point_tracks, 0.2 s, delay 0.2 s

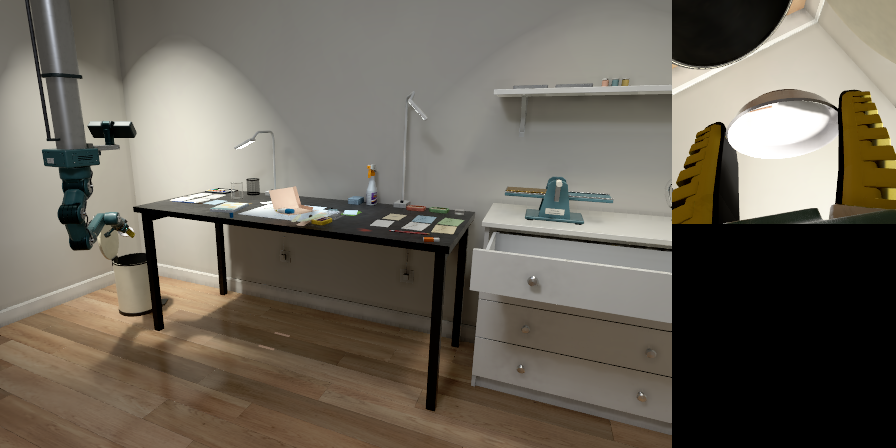R -1273 50 2558, -15 34 93, -91 -42 0, 76. Base. Camera 1219, 0 -97 -24
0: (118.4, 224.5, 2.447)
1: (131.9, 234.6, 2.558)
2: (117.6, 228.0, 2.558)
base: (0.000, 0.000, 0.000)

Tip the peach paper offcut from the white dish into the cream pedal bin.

0: (122.0, 231.1, 2.502)
1: (134.1, 236.7, 2.623)
2: (122.4, 228.5, 2.616)
